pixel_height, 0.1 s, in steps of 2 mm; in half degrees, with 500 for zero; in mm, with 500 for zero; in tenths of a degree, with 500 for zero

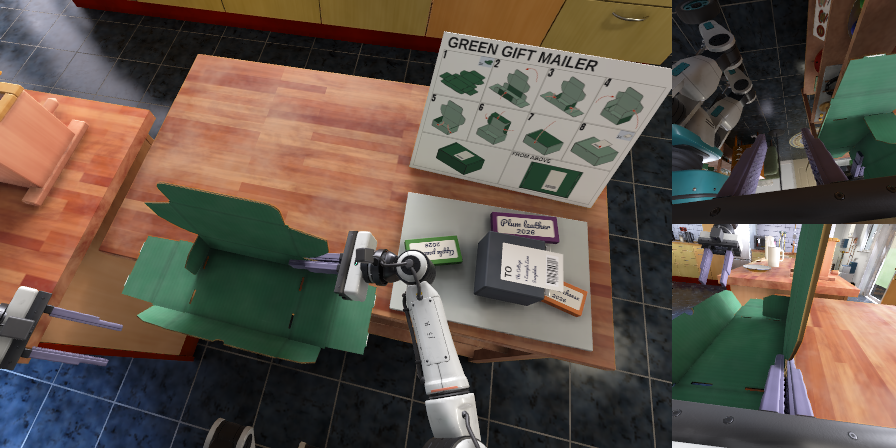R -123 731 220, -90 39 19, 23 5 97, 2. L -479 701 51, 71 69 -15, 21 0 98, 53. Base. Camera 1614, -5 92 38, 100 5 0

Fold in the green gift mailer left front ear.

R296261440500500498498 L120345448500501501500 B500500500
